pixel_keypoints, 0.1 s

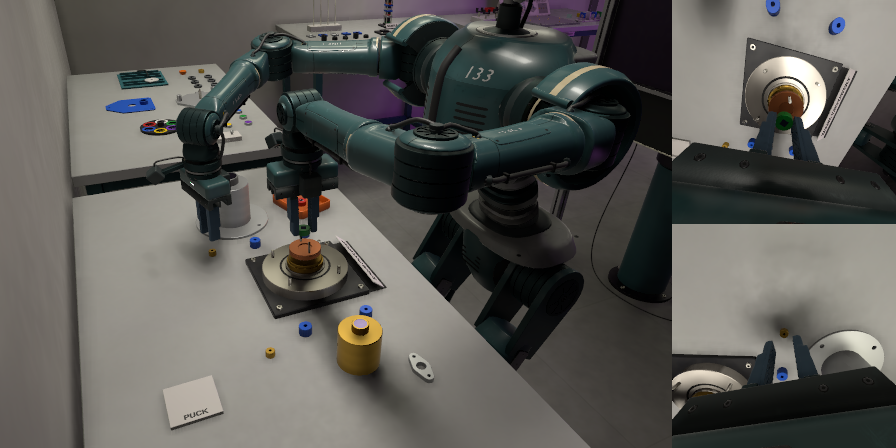R -243 12 1017, -3 86 51, -63 -41 66, 26. L -57 3 926, -2 86 51, 91 -20 37, 23. Base. Camera 593, 2 -86 -51

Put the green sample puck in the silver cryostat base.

R368423500 L467419511473509506463513515
